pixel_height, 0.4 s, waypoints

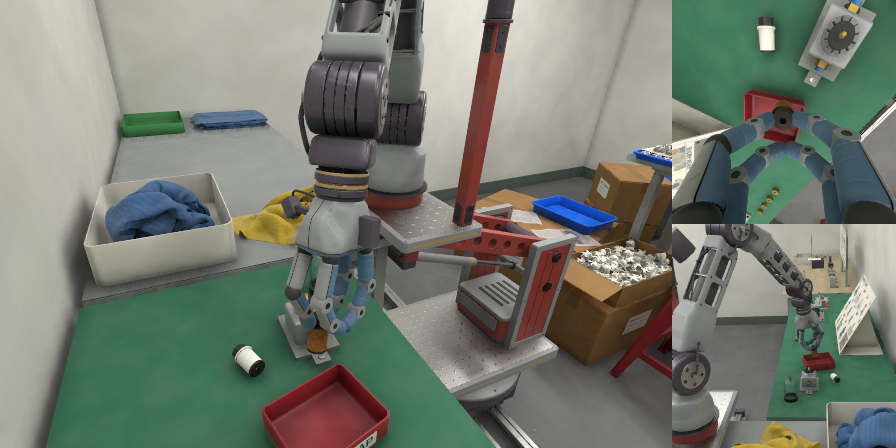R -3 309 361, -6 97 -22, 65 20 73, 16, tips 19 -17 146, 18 16 147, -18 7 143, -18 -5 143. Camera 433, 1 45 89, 100 -1 0

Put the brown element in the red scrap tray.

R340360108485496504484t500513495i500480492m500492497r500507497
